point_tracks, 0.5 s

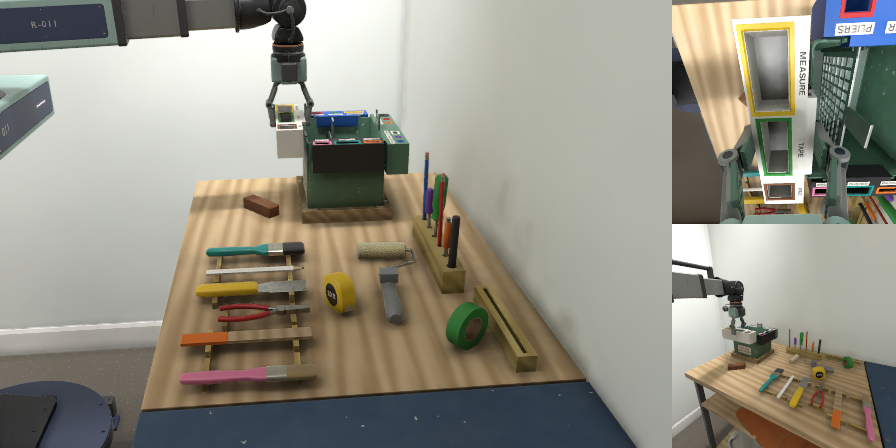R -97 -220 1399, 0 91 41, 100 -4 9, 60. Base. Camera 560, 0 -91 -41
0: (287.5, 61.7, 1.350)
1: (270.3, 119.6, 1.395)
2: (307.9, 118.6, 1.402)
base: (0.000, 0.000, 0.000)

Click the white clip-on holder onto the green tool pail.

0: (290.7, 65.3, 1.355)
1: (275.7, 122.9, 1.399)
2: (308.7, 122.0, 1.406)
